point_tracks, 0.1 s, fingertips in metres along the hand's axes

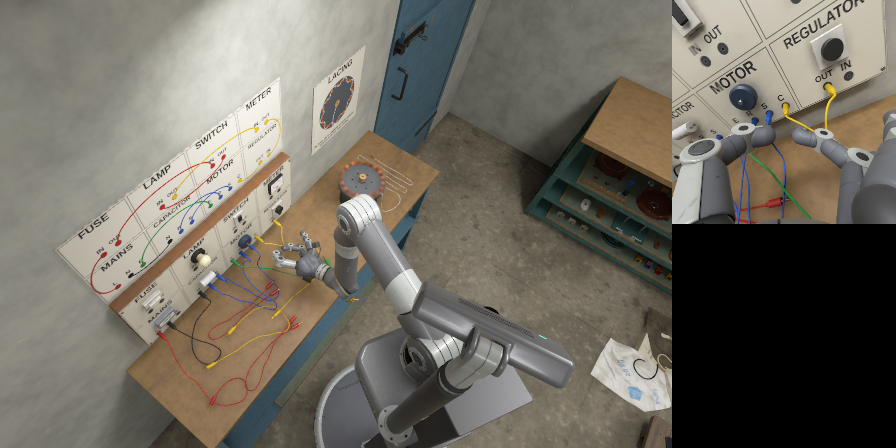R -204 92 1604, -84 -41 35, 48 -28 83, 20, tips 0 -23 158, 30 124 157, 0 20 160, -30 125 157. Base. Camera 2381, 7 -53 -85
0: (305.9, 262.8, 1.562)
1: (275.6, 250.1, 1.588)
2: (282.0, 246.5, 1.621)
3 thumb: (0.000, -0.023, 0.158)
4 index: (0.030, 0.124, 0.157)
5 middle: (0.000, 0.020, 0.160)
6 ring: (-0.030, 0.125, 0.157)
base: (0.000, 0.000, 0.000)

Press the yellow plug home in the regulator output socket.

0: (316.2, 264.0, 1.551)
1: (285.5, 251.4, 1.578)
2: (291.9, 247.2, 1.609)
